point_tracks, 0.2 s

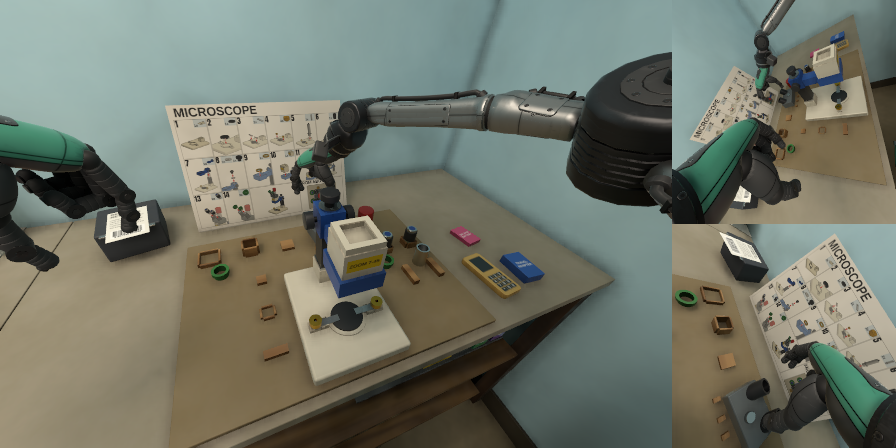R -49 -71 599, 3 72 69, -85 -34 39, 81, tips 15 -1 124, 24 95 125, 6 95 125, -10 40 66, -22 39 60. L -248 14 256, -6 79 61, -56 47 -68, 34, tips 15 -13 124, 15 -80 126, 6 -44 74, -10 -40 66, -21 -39 59. Base. Head -14 26. Camera 440, 5 -79 -61
0: (309.3, 145.1, 0.516)
1: (332.4, 199.3, 0.579)
2: (297.3, 186.6, 0.618)
3: (0.015, -0.001, 0.124)
4: (0.024, 0.095, 0.125)
5: (0.006, 0.095, 0.125)
6: (-0.010, 0.040, 0.066)
7: (-0.022, 0.039, 0.060)
10: (-0.1, 110.0, 0.183)
11: (52.7, 251.6, 0.238)
12: (118.7, 223.9, 0.274)
13: (0.015, -0.013, 0.124)
14: (0.015, -0.080, 0.126)
15: (0.006, -0.044, 0.074)
16: (-0.010, -0.040, 0.066)
17: (-0.021, -0.039, 0.059)
base: (0.000, 0.000, 0.000)
head: (-0.250, 0.452)

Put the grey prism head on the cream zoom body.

0: (312.9, 155.2, 0.531)
1: (334.7, 209.8, 0.581)
2: (307.1, 193.9, 0.639)
4: (0.024, 0.094, 0.126)
5: (0.006, 0.094, 0.125)
7: (-0.021, 0.039, 0.060)
10: (-0.6, 109.8, 0.183)
11: (52.4, 251.6, 0.237)
12: (118.6, 223.8, 0.274)
14: (0.015, -0.081, 0.126)
head: (-0.249, 0.453)
